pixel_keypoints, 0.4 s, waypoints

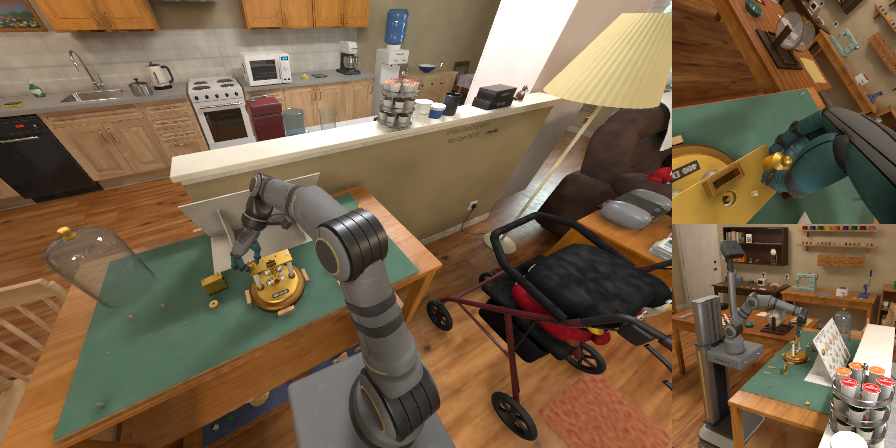R -230 111 611, 0 73 68, -66 51 -55, 15, tips 13 25 105, 21 51 105, 5 54 105. Base. Camera 660, 0 -73 -68

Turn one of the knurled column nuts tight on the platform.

R402512503419559484412558520t502510497i499496499m500495498 B500500500
